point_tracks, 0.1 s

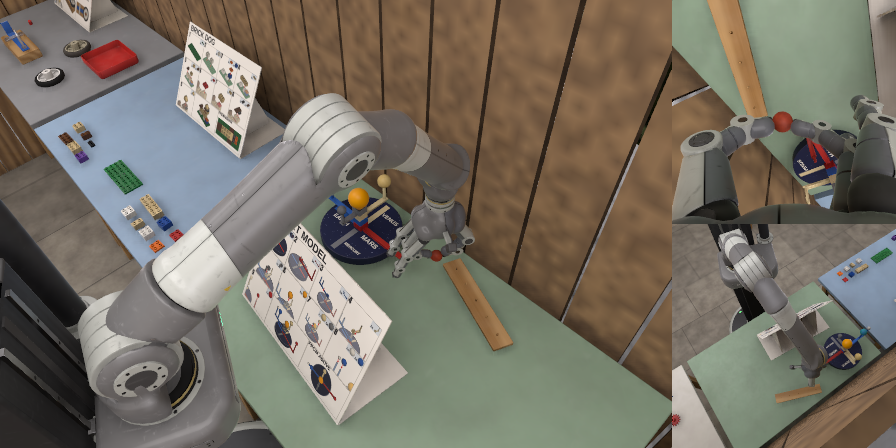R 229 71 1233, 9 65 75, -99 14 0, 20, tips 0 -24 158, 30 95 176, 0 19 160, -30 97 176. Base. Camera 1881, -9 -66 -75
0: (437.2, 219.5, 1.142)
1: (443.1, 252.6, 1.233)
2: (426.0, 255.0, 1.232)
3: (0.000, -0.024, 0.158)
4: (0.030, 0.095, 0.176)
5: (0.000, 0.019, 0.160)
6: (-0.030, 0.097, 0.176)
base: (0.000, 0.000, 0.000)

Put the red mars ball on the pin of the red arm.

0: (419.6, 196.7, 1.143)
1: (423.0, 232.0, 1.233)
2: (412.6, 234.1, 1.232)
3: (0.000, -0.019, 0.156)
4: (0.030, 0.096, 0.176)
5: (0.000, 0.013, 0.157)
